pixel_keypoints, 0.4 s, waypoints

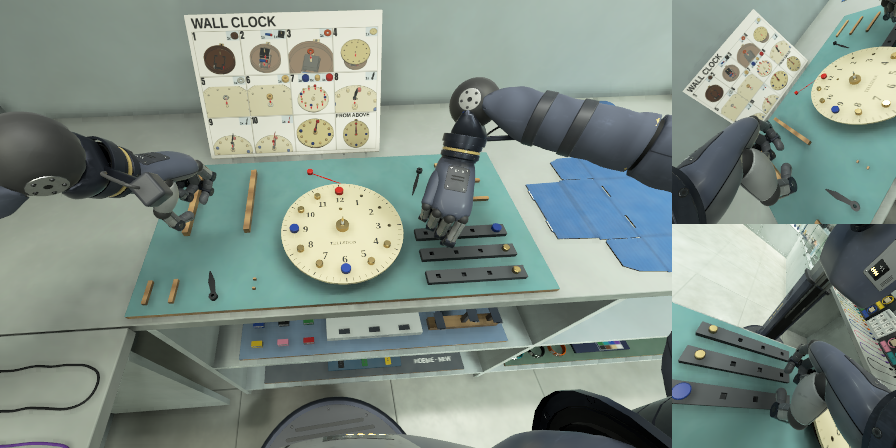R 199 14 565, 0 60 80, -27 77 -58, 14, tips 18 27 106, 18 67 107, 7 45 70, -10 40 61, -22 40 55. L -220 -19 486, 0 60 80, -36 75 -56, 11, tips 17 -29 107, 18 -65 108, 7 -44 74, -10 -41 66, -21 -39 60. Camera 518, 0 -60 -80

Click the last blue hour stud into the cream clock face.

R680435554651493541650510549t500500500i500500500m499499505r500500504l500500503 L328393501357490503367472498t501500500i500500500m500500500r500500500l500500500
